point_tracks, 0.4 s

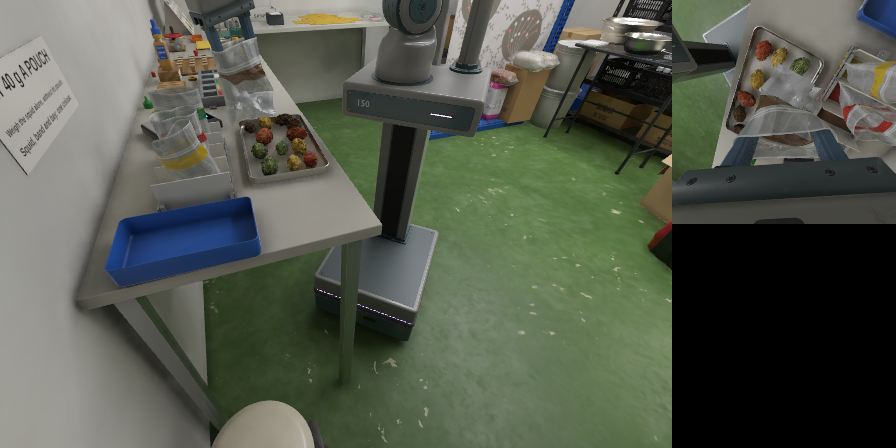R -200 -344 629, 10 63 77, -65 63 -43, 63. Base. Camera 1236, 0 -75 -66
0: (214.3, -15.6, 0.537)
1: (253.1, 48.4, 0.647)
2: (221.4, 64.3, 0.612)
base: (0.000, 0.000, 0.000)

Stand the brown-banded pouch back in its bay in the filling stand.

0: (206.6, -17.2, 0.552)
1: (245.5, 46.9, 0.661)
2: (214.2, 61.6, 0.622)
